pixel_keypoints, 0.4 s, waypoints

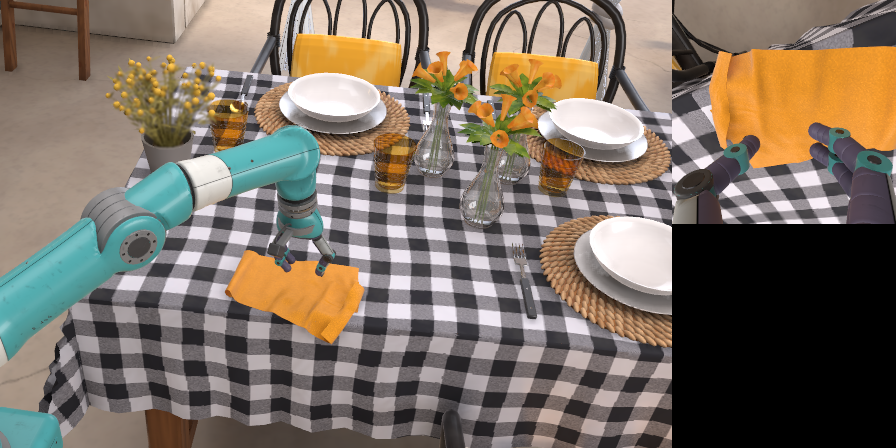R -52 67 1249, 4 75 67, -93 -22 30, 39, tips 0 -27 122, 10 26 123, -10 28 123. Camera 1628, 7 -80 -59

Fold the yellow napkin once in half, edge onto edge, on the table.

R461479503488570499445553505t500487500i500513500m500511500
